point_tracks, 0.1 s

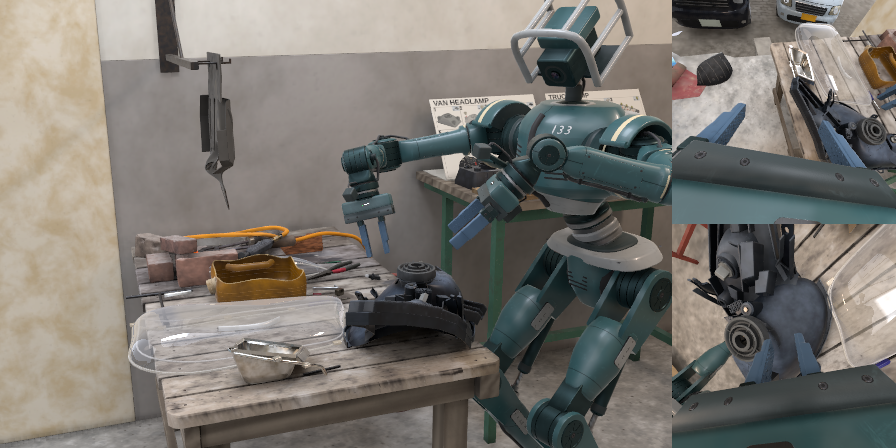R 95 59 1685, 22 98 -2, -95 22 21, 30. L 217 16 1330, -70 67 26, 12 -24 96, 102. Base. Camera 694, -2 -97 -26
0: (365.2, 197.6, 1.688)
1: (387.3, 246.8, 1.679)
2: (366.1, 251.4, 1.690)
10: (506.7, 186.5, 1.299)
11: (454.9, 223.6, 1.389)
12: (457.2, 240.9, 1.272)
base: (0.000, 0.000, 0.000)

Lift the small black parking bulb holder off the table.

0: (357.3, 202.4, 1.724)
1: (379.2, 250.2, 1.727)
2: (358.3, 255.0, 1.725)
